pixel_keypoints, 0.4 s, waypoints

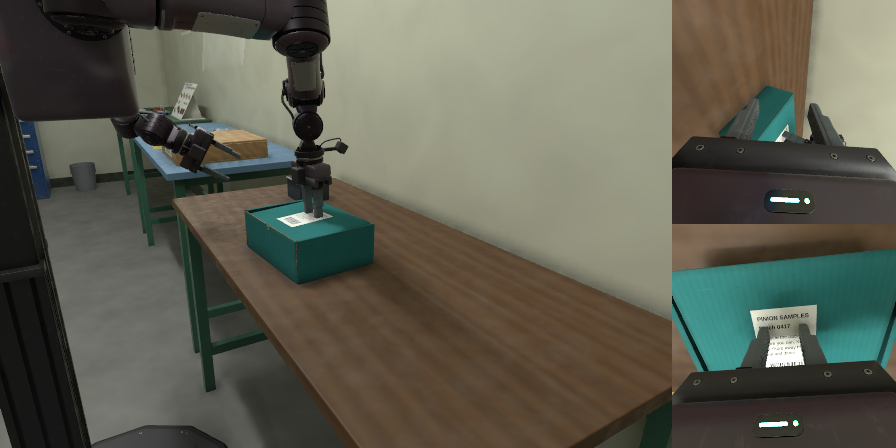R -55 -33 1117, 5 93 35, 56 27 -79, 36. L -289 -158 1246, 84 41 36, 49 -86 -17, 60. Base. Camera 446, 0 -94 -33

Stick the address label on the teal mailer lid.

R473408501470475503484485498 L353383500401393500388432500 B500500500
